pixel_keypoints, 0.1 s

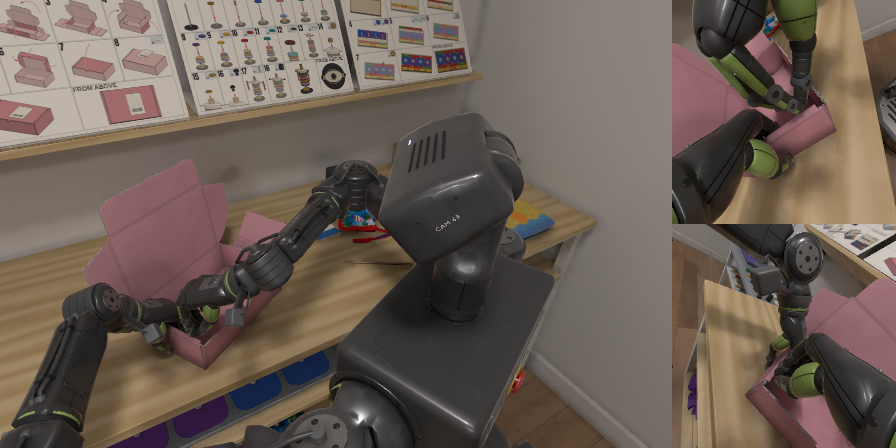R -263 199 794, -26 78 57, -95 -30 -2, 0, tips 14 41 124, 21 51 125, 4 50 125, -12 51 122, -28 53 110. L -329 244 850, -2 82 57, -45 50 -74, 6, tips 15 -37 123, 20 -58 125, 4 -58 124, -12 -59 121, -28 -59 109. Base. Camera 1466, 2 -82 -57

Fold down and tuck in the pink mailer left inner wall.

R365593499t501503499i500497499m500499500r500500500l500500500 L325615500334684503341673498t501493498i500503499m500505497r500501499l500500500 B500500500
